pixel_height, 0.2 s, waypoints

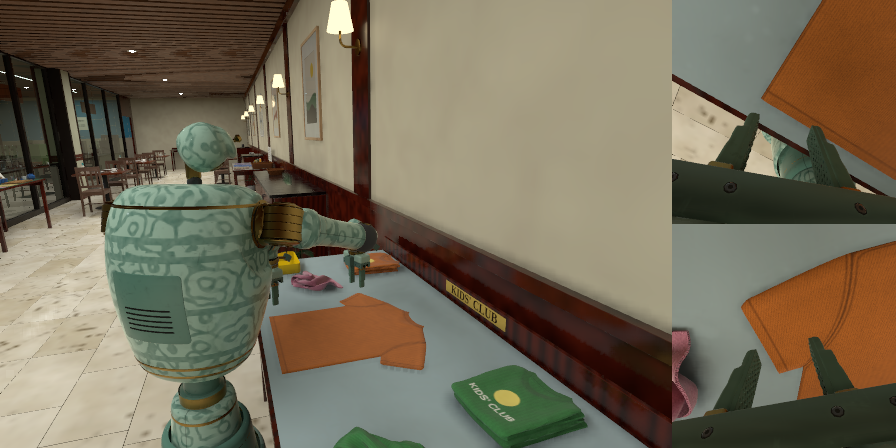R 66 580 1452, 0 100 0, 58 0 -82, 51. L -245 573 1294, 0 100 0, 58 0 -81, 51. Base. Camera 659, -1 23 97, 100 3 0

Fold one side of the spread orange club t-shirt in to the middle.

R355285057501492499492 L272304060500516500492 B500500500
